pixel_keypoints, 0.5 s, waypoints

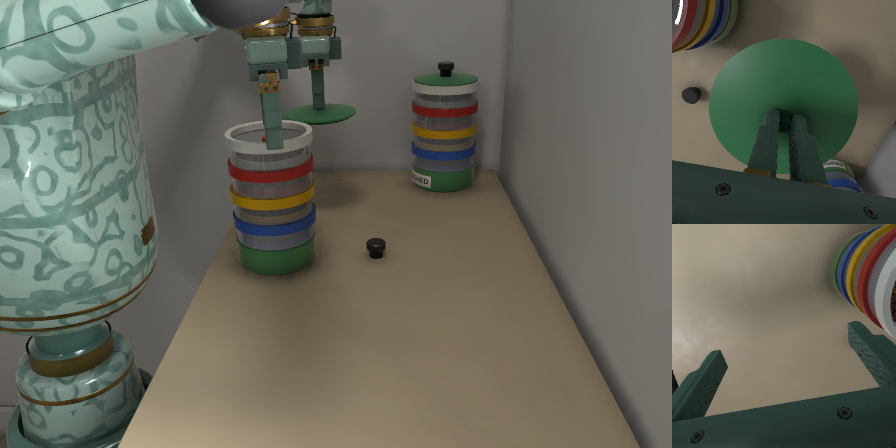R -85 -129 858, 4 91 41, -14 -40 91, 110. L -32 -227 1189, 4 91 40, 0 -40 91, 11. Base. Camera 1324, -4 -92 -40

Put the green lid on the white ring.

R432227459444391457435352463 L438181443443286444442290447 B500500500
